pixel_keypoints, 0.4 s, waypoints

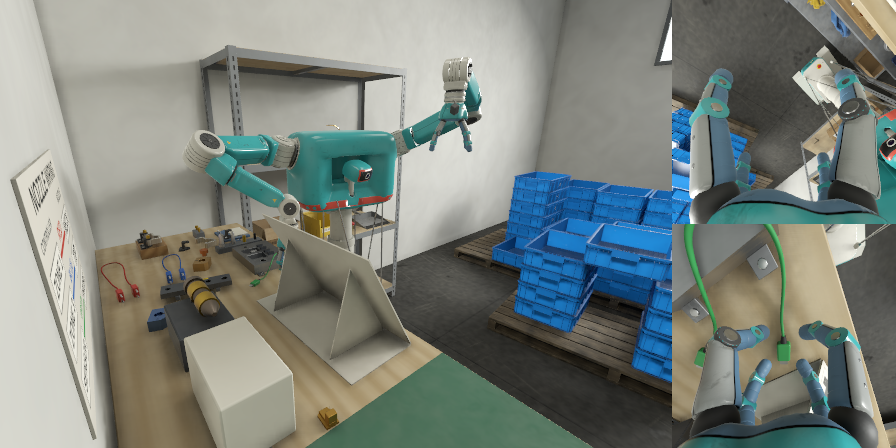R -152 145 1094, 0 94 33, 79 20 -58, 47, tips 0 -30 123, 30 0 123, 0 30 123, -31 0 123. L 351 -238 992, 1 95 30, -88 15 -44, 126, tips 0 73 123, 73 0 123, 0 -73 123, -73 0 123. Base. Camera 510, -1 -95 -30

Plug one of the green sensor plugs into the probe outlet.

R453527504447568512463579509t500500500i501500500m500500500r500500500 L616322500
